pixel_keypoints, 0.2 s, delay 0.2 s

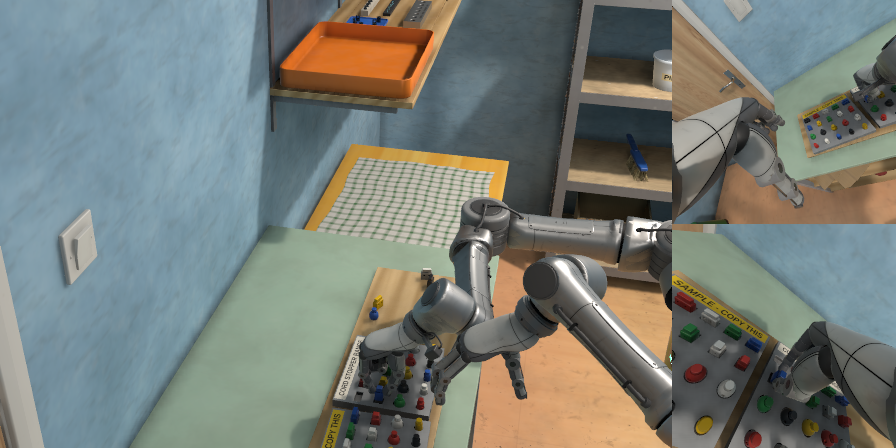R 82 311 1675, -1 86 51, -97 -14 21, 4, tips 16 36 134, 17 64 135, 7 49 67, -11 47 60. L 219 248 1339, 0 86 50, 100 1 -2, 104, tips 9 10 133, 25 -112 135, 6 -113 135, -11 -113 131. Base. Camera 1164, 1 -86 -50

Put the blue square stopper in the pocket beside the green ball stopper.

R545675502546749503537747502t500511497i502490496m500499501r500500500 L649647500 B500500500
